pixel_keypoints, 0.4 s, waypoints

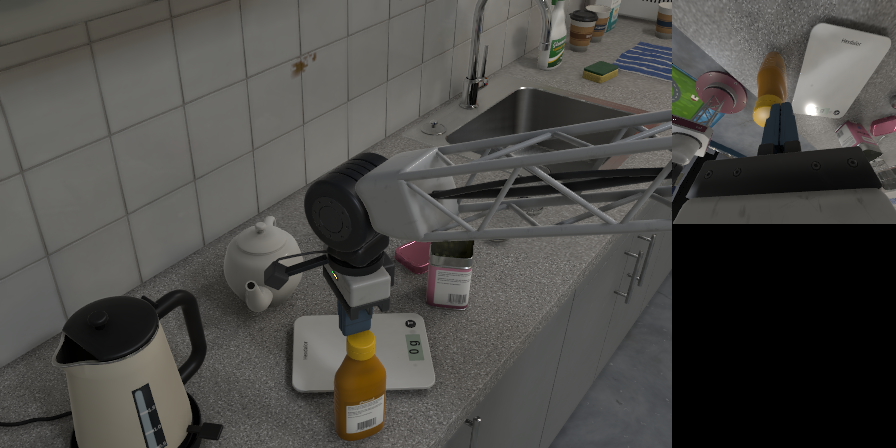R 25 129 909, 1 82 57, -37 -52 77, 0. Camera 802, -1 -83 -56

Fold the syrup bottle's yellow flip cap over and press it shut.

R521511494529644477511603511
